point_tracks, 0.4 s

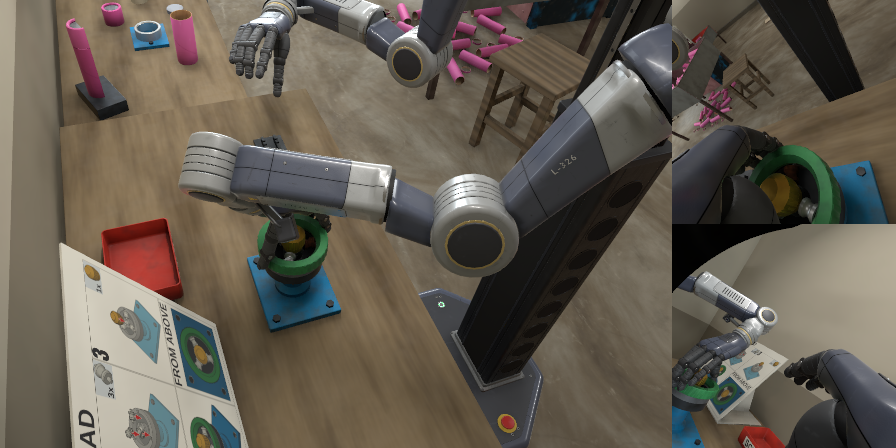R -119 -248 937, -10 99 -1, -19 -3 -98, 96, tips 15 -12 123, 21 106 124, 4 106 125, -13 107 122, -28 104 102. L -63 28 821, -7 66 75, -74 47 -49, 96, tips 16 13 123, 22 -106 124, 4 -105 125, -13 -102 122, -28 -99 105. Base. Camera 761, 6 -66 -75
0: (273.8, 12.1, 0.939)
1: (276.4, 89.6, 0.994)
2: (255.3, 70.2, 0.880)
3: (0.015, -0.012, 0.123)
4: (0.021, 0.106, 0.124)
5: (0.004, 0.106, 0.125)
6: (-0.013, 0.107, 0.122)
7: (-0.028, 0.104, 0.102)
10: (295.1, 185.3, 0.731)
11: (263.1, 260.7, 0.792)
12: (322.2, 223.5, 0.849)
13: (0.016, 0.013, 0.123)
14: (0.022, -0.106, 0.124)
15: (0.004, -0.105, 0.125)
16: (-0.013, -0.102, 0.122)
17: (-0.028, -0.099, 0.105)
base: (0.000, 0.000, 0.000)

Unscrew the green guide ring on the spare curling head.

0: (273.7, 12.1, 0.938)
1: (276.3, 89.6, 0.994)
2: (255.2, 70.3, 0.880)
10: (296.1, 184.2, 0.734)
11: (295.2, 268.8, 0.789)
12: (294.9, 213.7, 0.860)
13: (0.016, -0.033, 0.126)
14: (0.021, -0.082, 0.129)
15: (0.004, -0.090, 0.126)
16: (-0.013, -0.099, 0.122)
